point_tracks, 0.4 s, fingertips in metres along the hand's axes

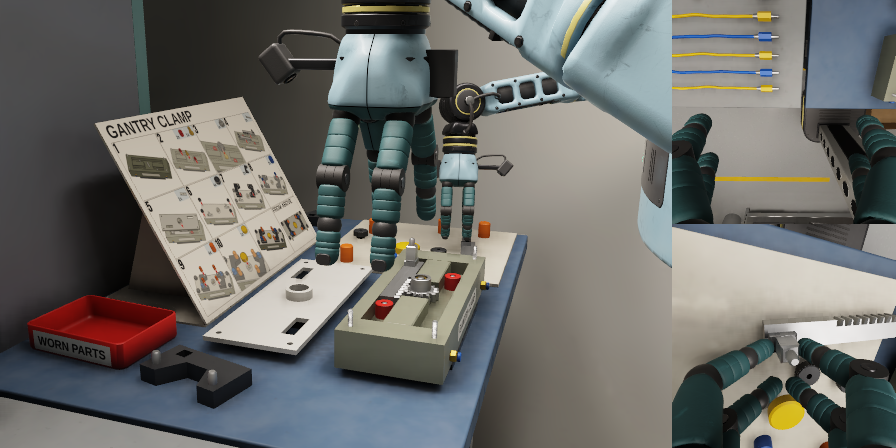R 210 12 1207, -4 100 3, -16 2 -99, 17, tips 18 -16 131, 19 17 131, -19 9 131, -19 -9 131. L 34 -1 503, 0 96 26, 33 -25 91, 112, tips 19 66 131, 19 -66 131, -19 -66 131, -19 66 131. Base. Camera 370, 0 -96 -26
0: (458.2, 161.1, 1.203)
1: (455.0, 229.6, 1.225)
2: (455.2, 230.2, 1.189)
3 thumb: (0.018, -0.016, 0.131)
4 index: (0.019, 0.017, 0.131)
5 middle: (-0.019, 0.009, 0.131)
6 ring: (-0.019, -0.009, 0.131)
10: (384.0, 51.9, 0.471)
11: (403.1, 201.6, 0.563)
12: (353.4, 247.1, 0.443)
13 thumb: (0.019, 0.066, 0.131)
14 index: (0.019, -0.066, 0.131)
15 middle: (-0.019, -0.066, 0.131)
16 ring: (-0.019, 0.066, 0.131)
base: (0.000, 0.000, 0.000)

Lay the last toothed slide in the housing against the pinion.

0: (458.2, 161.2, 1.203)
1: (455.0, 229.8, 1.217)
2: (455.1, 230.2, 1.197)
3 thumb: (0.018, -0.010, 0.129)
4 index: (0.019, 0.008, 0.128)
5 middle: (-0.019, 0.000, 0.128)
6 ring: (-0.019, -0.001, 0.128)
10: (384.4, 51.8, 0.471)
11: (403.2, 201.5, 0.563)
12: (353.6, 247.0, 0.443)
